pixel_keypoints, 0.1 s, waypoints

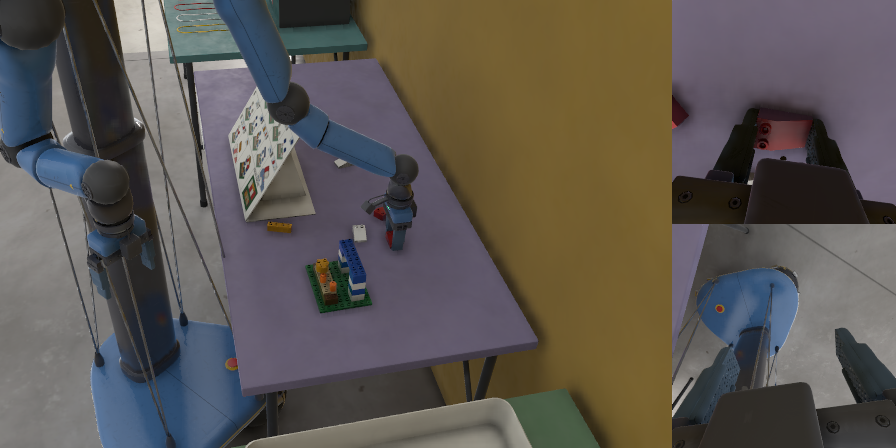R -399 99 1317, -4 76 65, -62 49 -62, 94. L 152 38 1811, -4 76 65, 22 64 -73, 47. Base. Camera 1969, 4 -76 -65

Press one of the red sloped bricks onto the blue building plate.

R281505500 L561462496560527498554505494 B500500500
